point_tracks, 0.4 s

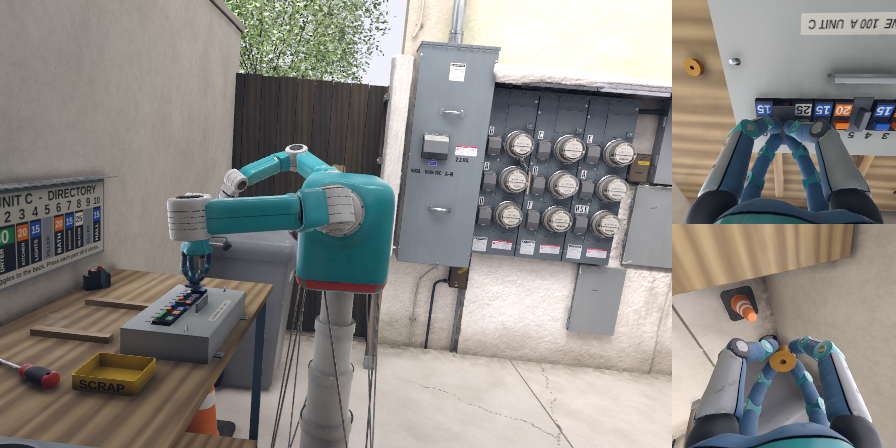R -486 11 1698, -52 82 25, -41 -49 76, 20, tips 0 -18 123, 16 0 123, 0 16 123, -18 0 122. L -404 156 1259, -9 97 20, 66 22 -72, 7, tips 0 9 122, 12 0 122, 0 -12 122, -10 0 122. Base. Camera 521, 9 -98 -17
0: (224.0, 200.2, 1.668)
1: (211.1, 228.5, 1.683)
2: (209.0, 223.3, 1.714)
3: (0.000, -0.018, 0.123)
4: (0.016, 0.000, 0.123)
5: (0.000, 0.016, 0.123)
6: (-0.018, 0.000, 0.122)
10: (196.0, 236.9, 1.234)
11: (196.8, 278.6, 1.249)
12: (192.8, 275.7, 1.269)
13: (0.000, 0.009, 0.122)
14: (0.012, 0.000, 0.122)
15: (0.000, -0.012, 0.122)
16: (-0.010, 0.000, 0.122)
base: (0.000, 0.000, 0.000)

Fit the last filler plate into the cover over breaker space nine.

0: (224.0, 200.2, 1.668)
1: (210.7, 227.5, 1.688)
2: (209.4, 224.2, 1.708)
3: (0.000, 0.004, 0.109)
4: (-0.018, 0.002, 0.098)
5: (-0.002, -0.018, 0.097)
6: (0.015, 0.002, 0.099)
10: (196.9, 244.6, 1.241)
11: (196.8, 285.7, 1.258)
12: (193.8, 283.5, 1.272)
13: (0.000, -0.019, 0.099)
14: (-0.028, 0.000, 0.082)
15: (0.001, 0.027, 0.082)
16: (0.028, 0.000, 0.082)
